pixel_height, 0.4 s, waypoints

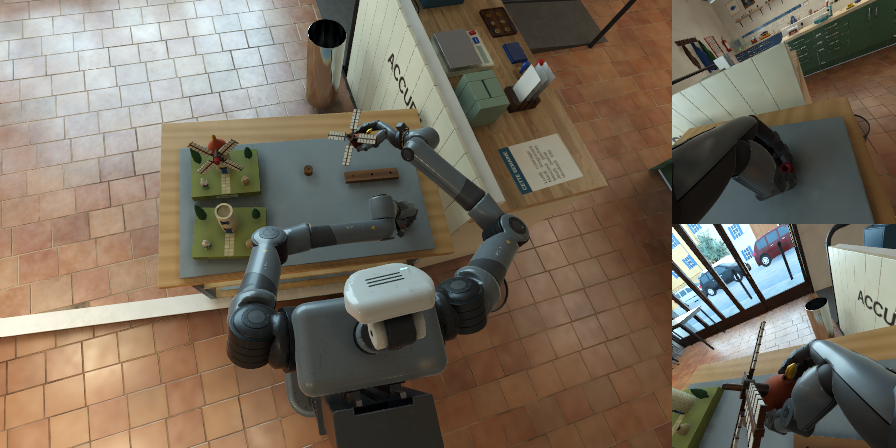R 177 1008 673, -83 53 -19, -5 27 96, 50, tips 17 12 124, 26 79 125, 6 79 125, -14 42 56. L 350 1156 438, 13 98 -16, -79 0 -61, 12, tips 17 -32 124, 25 -60 125, 6 -60 125, -13 -40 66. Base. Camera 1184, 9 93 35, 100 -10 0

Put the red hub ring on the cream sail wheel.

R359140175500500500485t503528495i499486498m499487497r500500500 L403222041500500500488t501483494i499508497m500507497r500500498
